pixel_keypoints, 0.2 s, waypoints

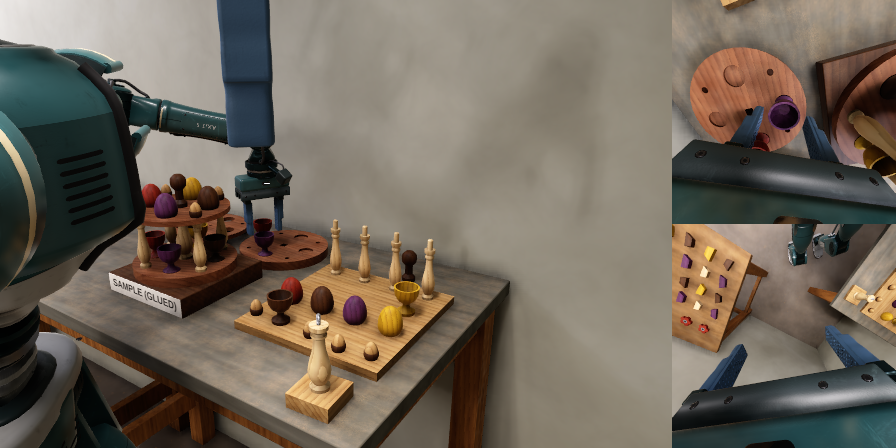R -47 -67 303, 1 94 33, -13 -33 94, 110. L -161 7 1221, 0 94 33, -89 16 -43, 56. Base. Camera 492, -1 -94 -33

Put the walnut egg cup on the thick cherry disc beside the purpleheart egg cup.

R401072499 L434413471420498472453490473
